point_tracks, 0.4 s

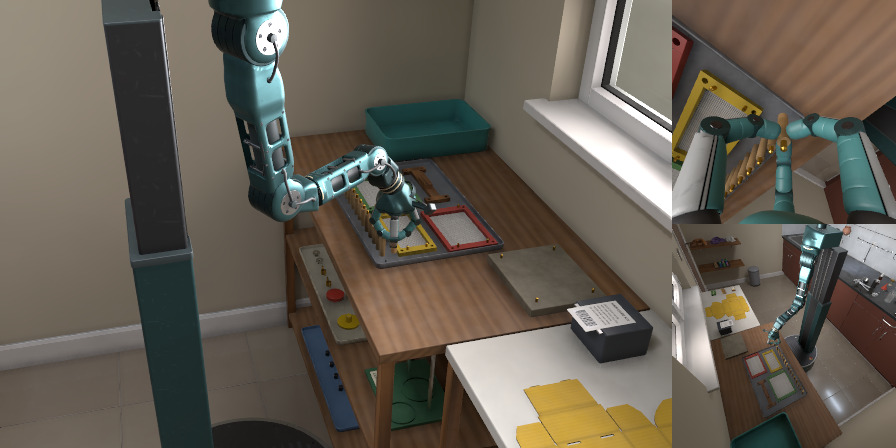R 137 42 1836, 0 86 52, -91 22 -36, 8, tips 0 -13 135, 11 6 136, -11 6 136. Base. Camera 1056, 0 -85 -52
0: (394.6, 196.8, 1.774)
1: (397.9, 239.4, 1.841)
2: (387.4, 242.1, 1.831)
3: (0.000, -0.013, 0.135)
4: (0.011, 0.006, 0.136)
5: (-0.011, 0.006, 0.136)
base: (0.000, 0.000, 0.000)

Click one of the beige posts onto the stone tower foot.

0: (428.2, 186.1, 1.715)
1: (430.3, 231.0, 1.780)
2: (419.4, 232.7, 1.774)
3: (0.000, 0.004, 0.122)
4: (-0.013, -0.008, 0.111)
5: (0.013, -0.008, 0.111)
